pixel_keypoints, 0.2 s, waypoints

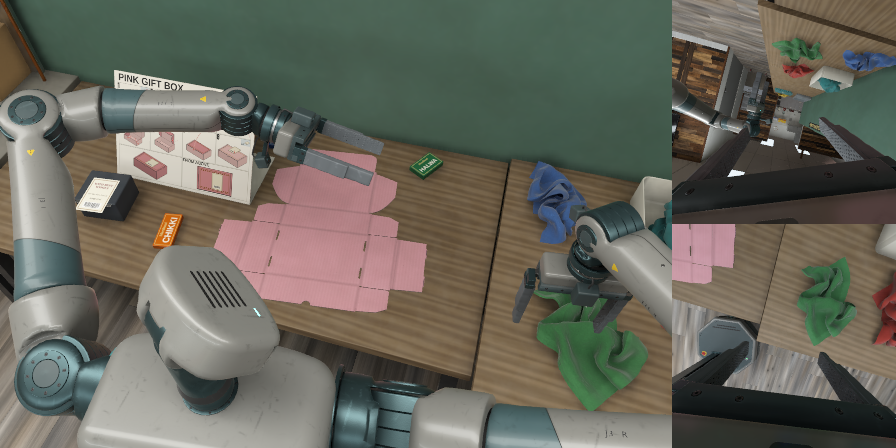R 392 169 994, 3 62 79, 99 11 -12, 128. L 63 -113 1014, 94 35 -2, 20 -48 85, 128. Base. Camera 1972, -3 -62 -79

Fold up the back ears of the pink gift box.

R740586500676632500762648500 L457363554512376577525364567 B500500500
